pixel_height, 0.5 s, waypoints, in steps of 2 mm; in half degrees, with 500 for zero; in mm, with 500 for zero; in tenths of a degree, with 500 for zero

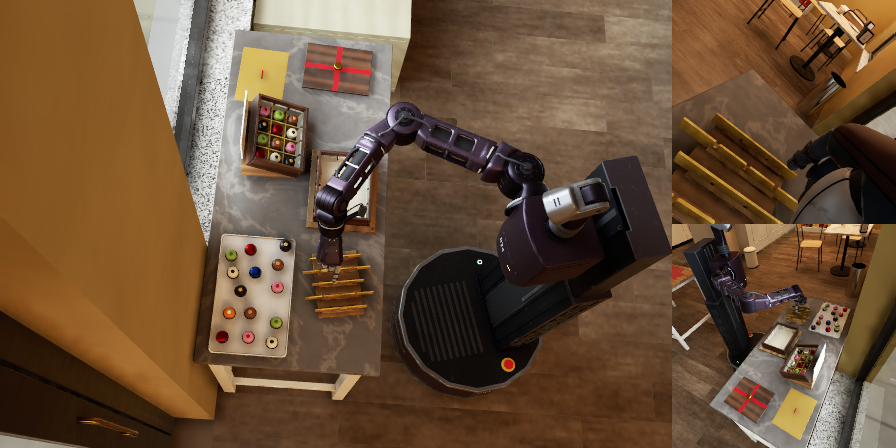R 128 1762 529, 0 100 0, 3 0 -100, 59, tips 13 -9 104, 13 87 104, 5 37 63, -9 34 56, -18 32 50. Base. Camera 2683, 7 94 34, 100 -8 0

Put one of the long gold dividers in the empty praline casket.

R333262452500499500464t500526501i500474501m500500500r500500500l500500500 B500500500
